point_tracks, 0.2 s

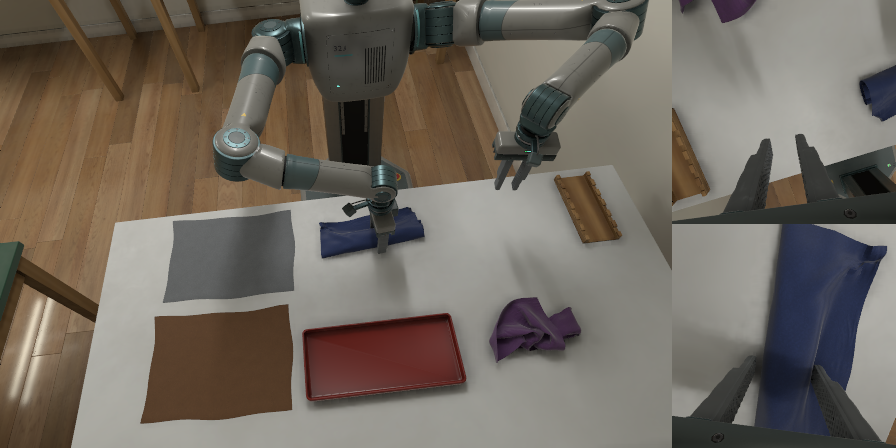R 120 38 1204, 5 51 86, -20 -84 51, 72. L 429 -101 1057, 5 51 86, -100 -3 8, 31. Base. Camera 1934, -6 -51 -86
0: (378.6, 214.1, 1.101)
1: (381.2, 250.2, 1.181)
2: (373.2, 222.7, 1.227)
10: (521.4, 151.4, 0.954)
11: (495.4, 182.5, 1.059)
12: (516.1, 183.0, 1.055)
base: (0.000, 0.000, 0.000)

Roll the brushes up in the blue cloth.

0: (378.7, 213.8, 1.101)
1: (381.1, 249.2, 1.182)
2: (373.4, 223.0, 1.227)
10: (521.3, 151.5, 0.954)
11: (495.4, 182.6, 1.059)
12: (516.1, 183.1, 1.055)
